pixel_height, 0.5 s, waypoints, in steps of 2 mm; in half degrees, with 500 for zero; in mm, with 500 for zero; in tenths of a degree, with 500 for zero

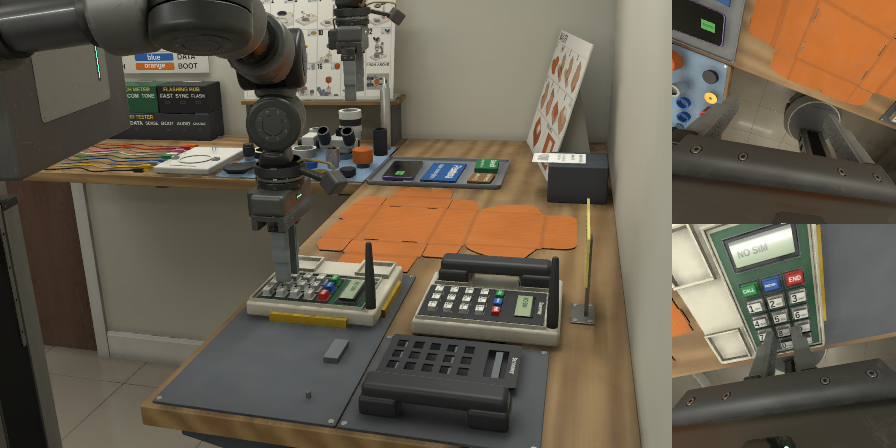R -85 384 975, 0 100 0, -30 0 -95, 20. L 27 211 1455, 0 100 0, -15 0 -99, 110. Base. Camera 1240, -1 31 95, 100 5 0

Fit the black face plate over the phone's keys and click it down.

R293284433500500500583 L354088515 B500500500
